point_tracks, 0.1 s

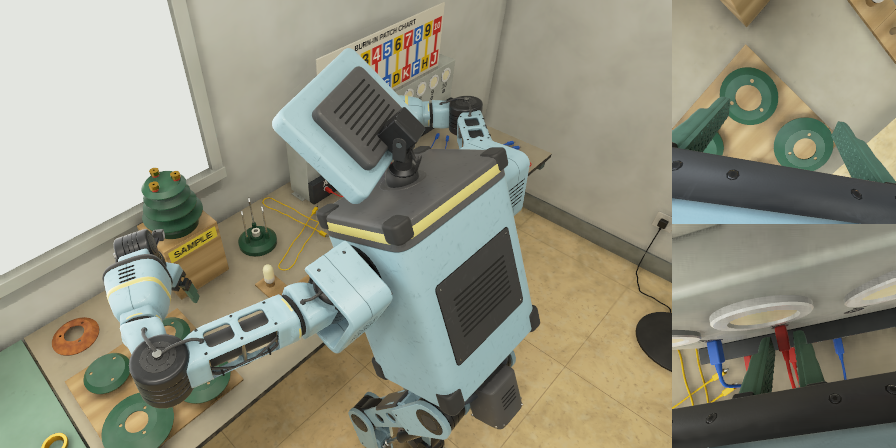R 15 -240 1752, -32 40 86, 72 -49 49, 22. L -398 168 1245, 10 56 82, 97 14 -21, 110. Base. Camera 1163, -3 -73 -68
0: (351.4, 133.6, 1.649)
1: (334.9, 155.5, 1.741)
2: (343.6, 150.3, 1.762)
10: (152.1, 268.3, 1.146)
11: (195.9, 296.6, 1.231)
12: (147.9, 287.7, 1.258)
base: (0.000, 0.000, 0.000)

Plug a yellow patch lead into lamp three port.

0: (355.3, 130.7, 1.627)
1: (338.5, 153.0, 1.720)
2: (347.2, 147.9, 1.741)
10: (152.1, 268.3, 1.145)
11: (195.9, 296.6, 1.231)
12: (147.9, 287.7, 1.258)
